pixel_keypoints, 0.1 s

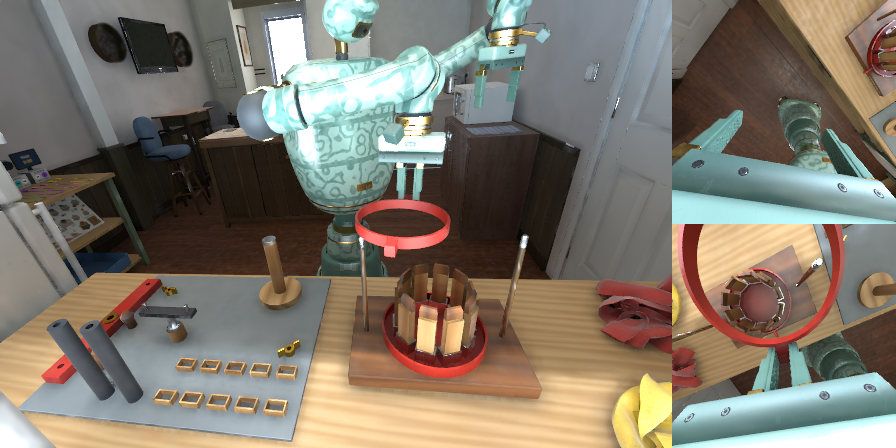R 140 -50 578, 5 91 41, -94 -10 33, 15. L 412 -321 775, 9 88 46, -89 28 -36, 110. Base. Camera 543, -9 -88 -47

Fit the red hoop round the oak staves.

R597402531599494530588493517 L665234500639319500674309500 B500500500
